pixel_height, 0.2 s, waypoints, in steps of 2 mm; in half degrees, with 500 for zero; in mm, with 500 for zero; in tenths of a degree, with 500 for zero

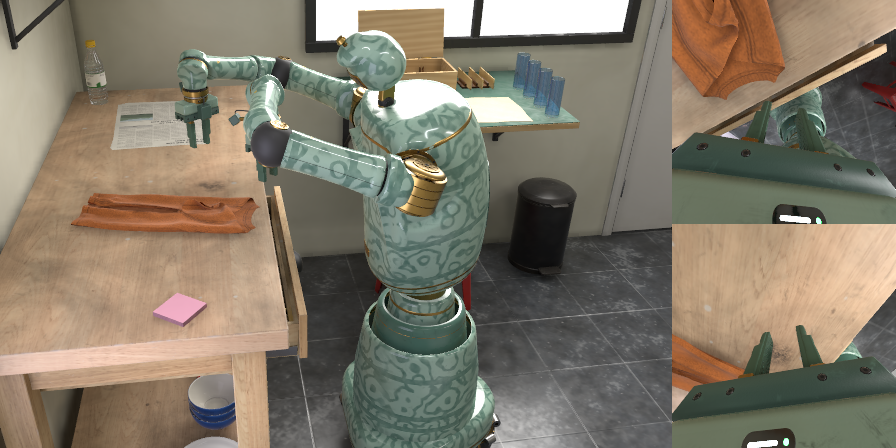R -365 764 1810, 0 100 0, 70 0 71, 34. L -160 765 1610, 0 100 0, 54 0 84, 35. Base. Camera 1737, 1 49 87, 100 -1 0

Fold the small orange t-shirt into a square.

R201143485499504500500 L265175484501506500500 B500500500
